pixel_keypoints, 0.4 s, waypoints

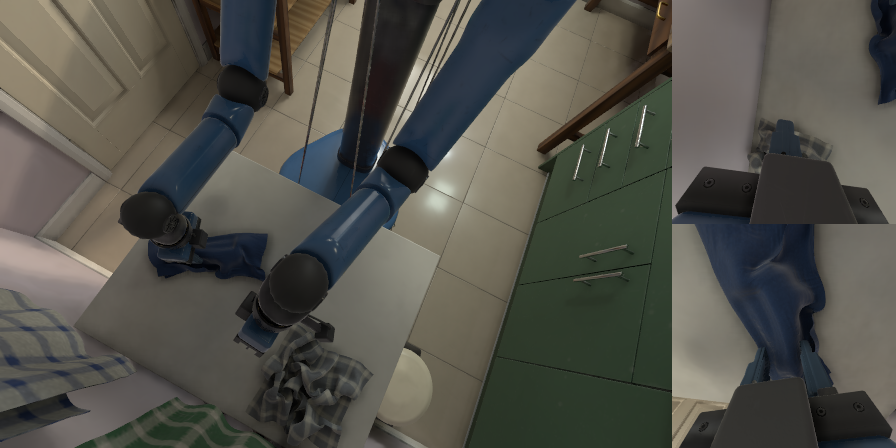R -315 56 694, -9 31 95, -6 95 -32, 41. L -153 203 544, -47 57 67, 35 -58 74, 0. Base. Camera 1521, 8 -30 -95

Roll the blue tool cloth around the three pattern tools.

R338518477364524479354559480 L436631500 B500500500
